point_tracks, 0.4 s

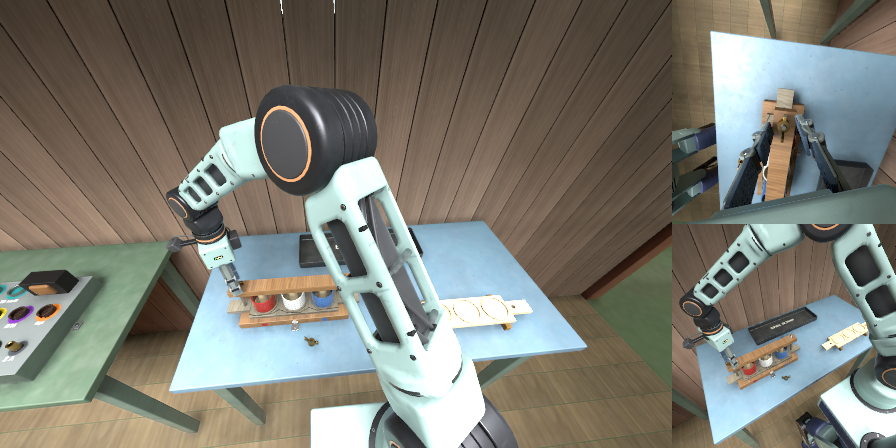R -278 158 655, 0 74 67, -46 -60 66, 41. Base. Camera 717, 0 -74 -67
0: (219.2, 251.8, 0.575)
1: (235.6, 289.5, 0.635)
2: (231.6, 272.6, 0.676)
base: (0.000, 0.000, 0.000)

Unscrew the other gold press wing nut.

0: (219.2, 251.8, 0.575)
1: (234.3, 283.9, 0.648)
2: (232.8, 277.8, 0.663)
